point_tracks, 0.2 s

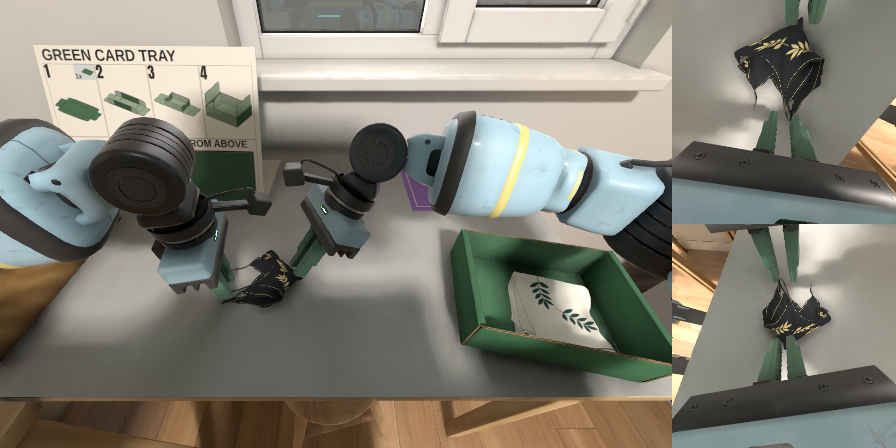R -56 65 405, -54 75 38, -42 -64 65, 9. L -170 91 389, 3 70 71, 17 70 -69, 18. Base. Head 0 46. Camera 1153, 0 -70 -72
0: (341.2, 205.3, 0.360)
1: (302.6, 270.5, 0.396)
2: (296.6, 257.2, 0.415)
10: (189.6, 229.1, 0.303)
11: (222.3, 293.9, 0.375)
12: (225.5, 272.3, 0.402)
base: (0.000, 0.000, 0.000)
head: (-0.001, 0.799)

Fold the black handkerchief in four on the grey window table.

0: (340.3, 208.6, 0.349)
1: (299.4, 271.9, 0.392)
2: (295.6, 256.3, 0.413)
10: (184.3, 225.2, 0.304)
11: (221.8, 291.1, 0.375)
12: (225.9, 267.6, 0.404)
